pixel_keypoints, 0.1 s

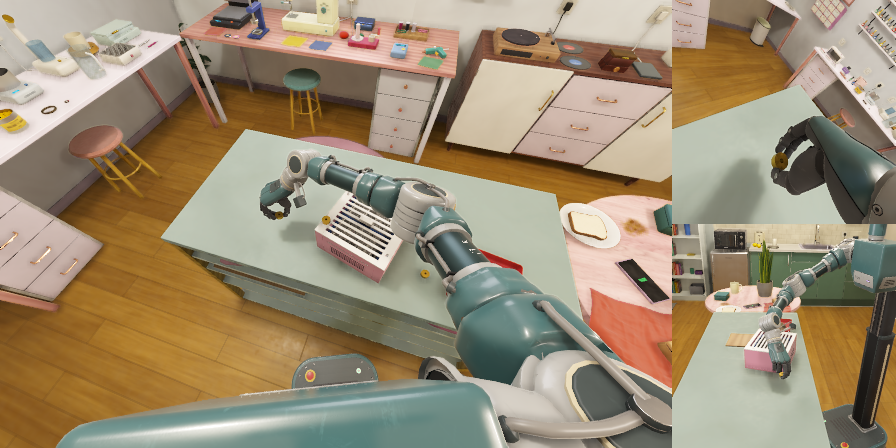R -183 -31 769, -1 52 85, -99 8 -6, 20, tips 15 27 124, 24 62 125, 6 62 125, -10 41 60, -22 41 54. Base. Head -5 58. Camera 738, 0 -53 -85

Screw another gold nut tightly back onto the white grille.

R445437485455474487447476487t499505499i499499500m500497499r500501499l500500501 B500500500 E501499
